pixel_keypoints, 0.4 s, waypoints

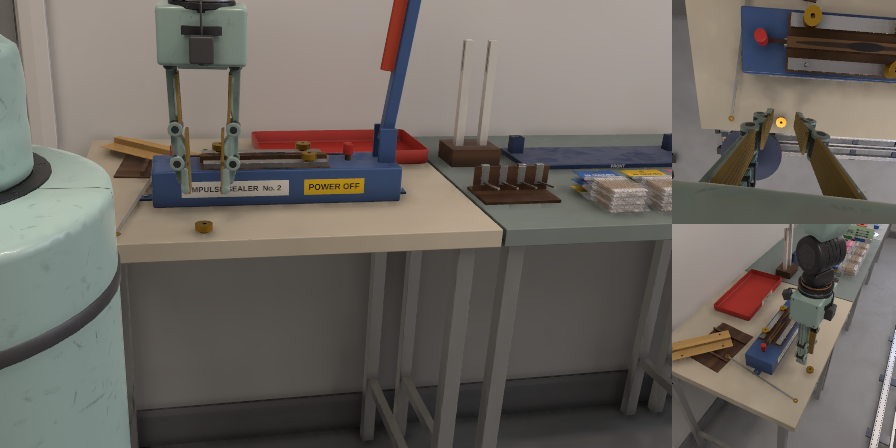R -190 -72 1083, -4 93 36, 99 -1 14, 42. Base. Camera 408, 4 -93 -36

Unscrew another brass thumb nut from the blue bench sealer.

R376249559360362570394371542 B500500500
